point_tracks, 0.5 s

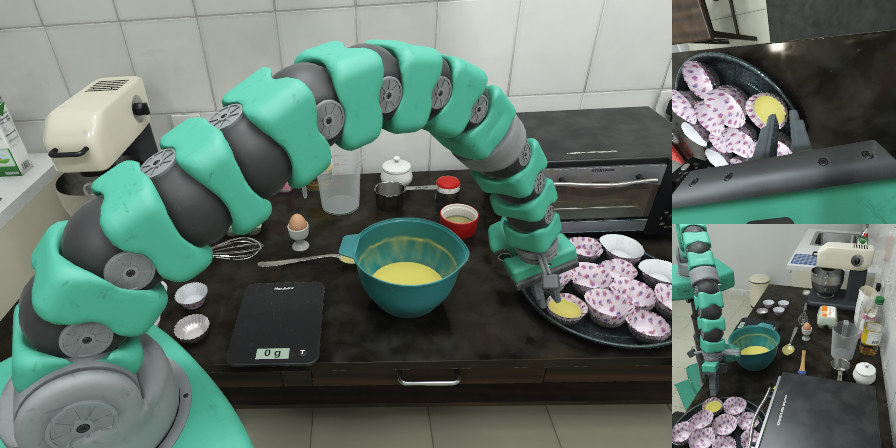R 391 136 891, 39 74 55, -91 40 11, 17. Camera 698, -6 -83 -56
0: (536.7, 251.0, 0.824)
1: (556.7, 293.1, 0.888)
2: (537.4, 300.7, 0.893)

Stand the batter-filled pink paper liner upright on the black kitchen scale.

0: (538.9, 260.1, 0.836)
1: (558.7, 300.8, 0.901)
2: (539.7, 308.3, 0.905)
